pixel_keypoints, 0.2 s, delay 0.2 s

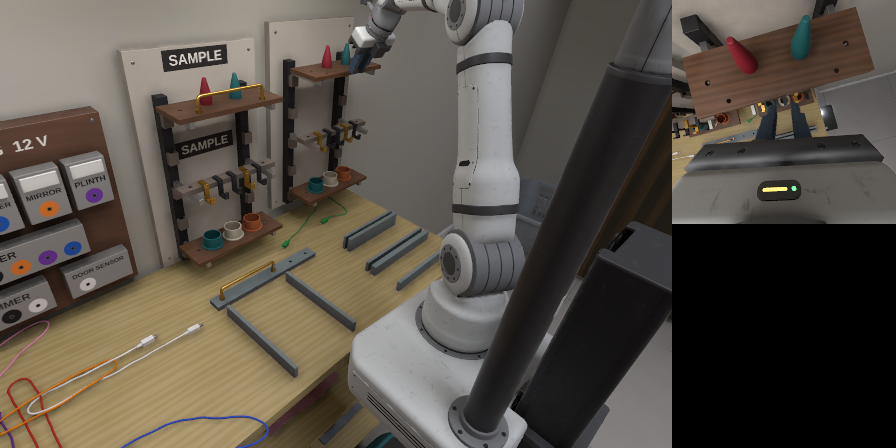R 58 -428 1145, -36 45 82, 81 -28 51, 20. Base. Camera 793, 8 -83 -55

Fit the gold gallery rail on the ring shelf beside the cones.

R529264461508314473522313467 B500500500
